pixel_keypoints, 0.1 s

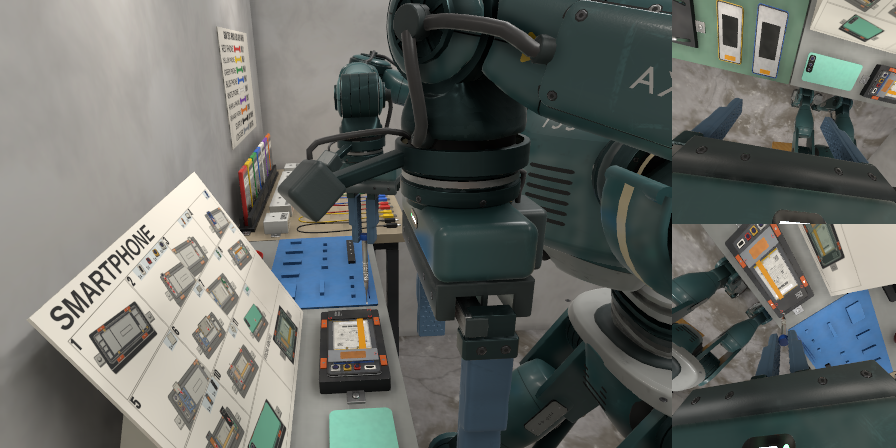R 44 16 717, 5 93 35, -94 -8 34, 13. L 74 95 299, 5 94 35, -1 -35 94, 110. Base. Camera 1248, -5 -94 -35

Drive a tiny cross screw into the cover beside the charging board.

R526406495535519499522519492 L620452501 B500500500
